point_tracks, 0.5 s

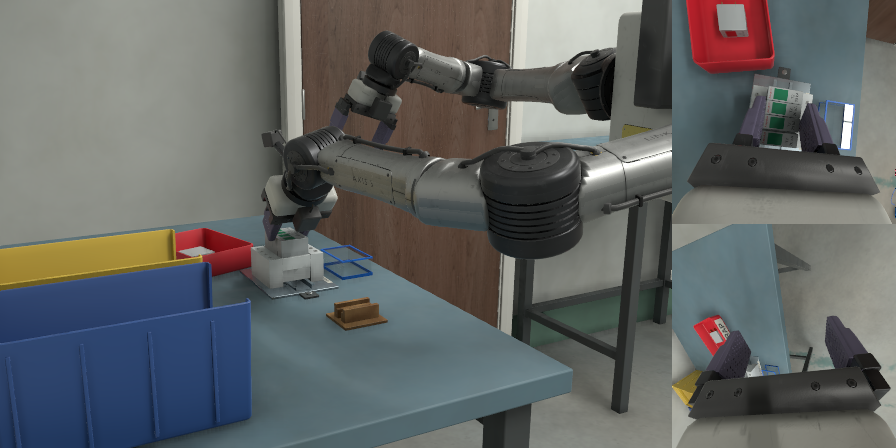R 41 -173 1416, -39 85 35, 84 18 51, 94. L -77 1 1112, -31 53 79, 90 -11 43, 44. Base. Camera 360, -1 -97 -24
0: (380.9, 79.7, 1.374)
1: (331.8, 128.5, 1.387)
2: (379.1, 142.2, 1.445)
10: (306.8, 179.1, 1.017)
11: (304.2, 221.5, 1.126)
12: (266.3, 226.1, 1.099)
base: (0.000, 0.000, 0.000)

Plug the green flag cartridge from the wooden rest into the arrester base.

0: (380.9, 79.6, 1.374)
1: (331.7, 128.4, 1.386)
2: (379.1, 142.1, 1.445)
10: (306.4, 175.9, 1.017)
11: (307.2, 218.6, 1.127)
12: (262.8, 223.9, 1.096)
